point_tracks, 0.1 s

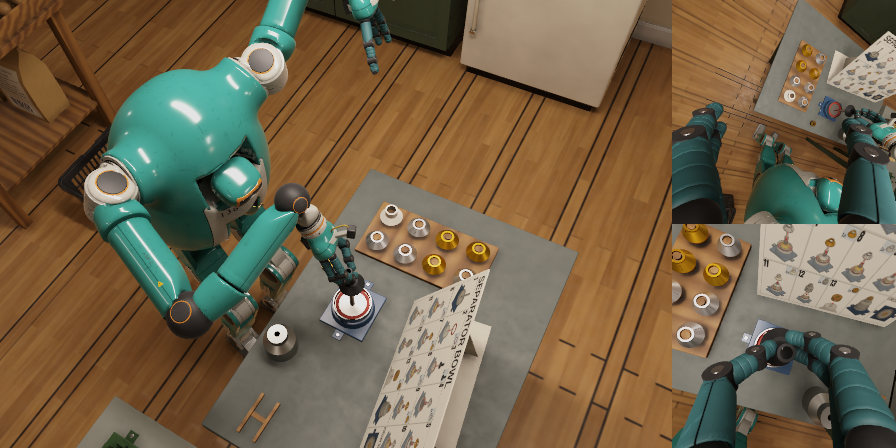R 30 105 1360, 50 64 58, -16 72 -67, 11, tips 0 -16 145, 12 9 145, -12 16 147. L 95 -385 1377, 32 75 57, -18 64 -74, 126, tips 0 75 145, 12 -74 147, -12 -74 147. Base. Camera 1397, -7 -54 -84
0: (320.9, 236.2, 1.291)
1: (349.8, 265.1, 1.371)
2: (347.8, 276.2, 1.350)
3: (0.000, -0.016, 0.145)
4: (0.012, 0.009, 0.145)
5: (-0.012, 0.016, 0.147)
10: (361.4, -0.6, 1.308)
11: (373.1, 65.8, 1.323)
12: (381.6, 37.2, 1.431)
13: (0.000, 0.075, 0.145)
14: (0.012, -0.074, 0.147)
15: (-0.012, -0.074, 0.147)
base: (0.000, 0.000, 0.000)

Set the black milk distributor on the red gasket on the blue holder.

0: (324.4, 236.6, 1.291)
1: (349.9, 268.0, 1.371)
2: (348.7, 275.0, 1.357)
3: (0.000, -0.009, 0.142)
4: (0.012, 0.009, 0.144)
5: (-0.012, 0.005, 0.143)
10: (361.5, -0.6, 1.308)
11: (373.2, 65.8, 1.323)
12: (381.7, 37.2, 1.431)
